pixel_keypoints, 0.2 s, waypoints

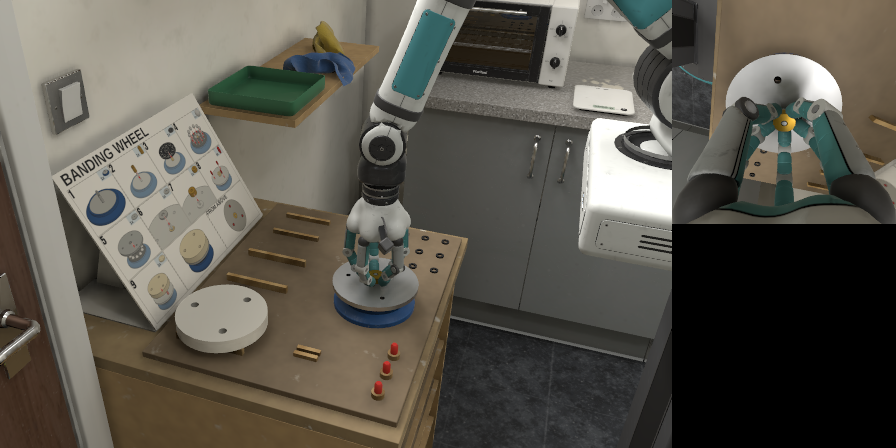R 69 86 1114, -1 86 50, -62 -40 67, 20, tips 0 -18 146, 17 -6 146, 10 16 147, -10 15 146, -16 -6 147. Base. Camera 1562, 2 -86 -51

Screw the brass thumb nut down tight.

R542481500540577503536564498t500524485i468511475m481469474r517471476l532513474 B500501500
